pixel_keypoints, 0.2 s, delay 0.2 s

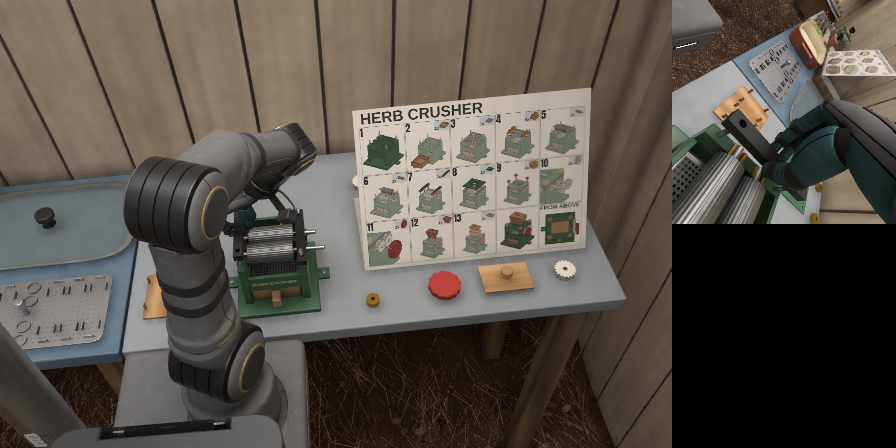R -171 8 1078, 1 54 84, -100 5 -2, 11, tips 13 25 104, 18 47 106, 4 49 105. Base. Camera 956, -5 -66 -75

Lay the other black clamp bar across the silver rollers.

R390447505407508504395508504t502517495i499487495m500495498 B500500500
